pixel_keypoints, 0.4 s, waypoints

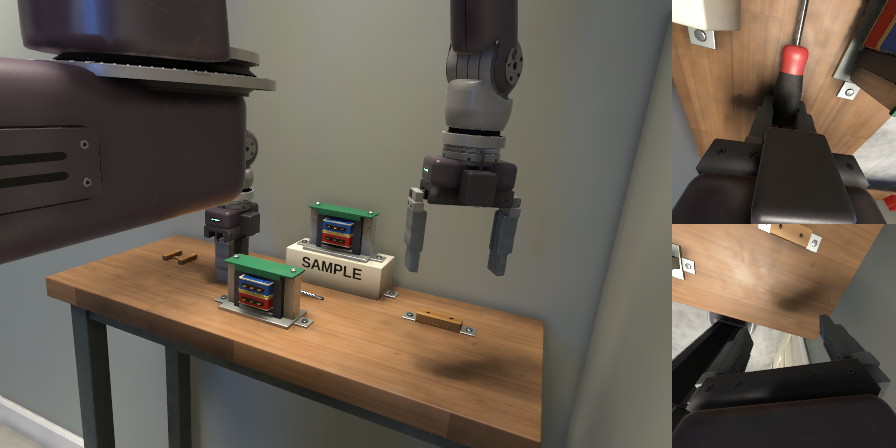R 143 45 541, -7 96 26, 100 5 8, 94. L -186 86 803, -7 96 26, -37 22 -90, 31. Base. Camera 323, 7 -96 -27

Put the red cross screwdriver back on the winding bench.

R632406500571551500662557501 L398473500385579493406563508 B500500500
